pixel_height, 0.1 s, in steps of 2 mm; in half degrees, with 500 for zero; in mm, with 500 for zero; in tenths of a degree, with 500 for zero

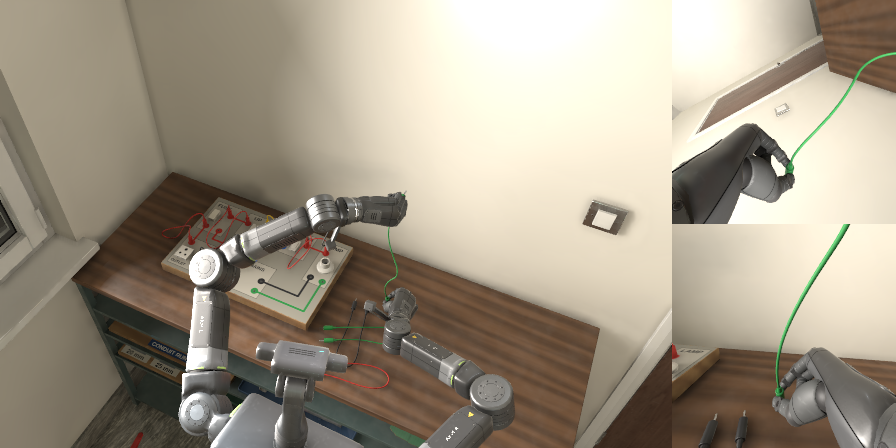R 178 1483 1070, -28 76 59, 62 -32 71, 0, tips 15 35 124, 16 56 125, 6 44 64, -10 41 57, -22 41 51. L 177 1100 1093, 53 22 82, -84 0 55, 2, tips 13 -34 124, 17 -56 125, 7 -45 62, -10 -43 56, -22 -41 51. Base. Camera 2364, 1 74 68, 100 -2 0

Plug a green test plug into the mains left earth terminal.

R389296447500500500499t503527488i505475487m500501498r499501499l500500500 L393202627488484507498t502487496i501512496m500500500r500501500l501501501 B500500500
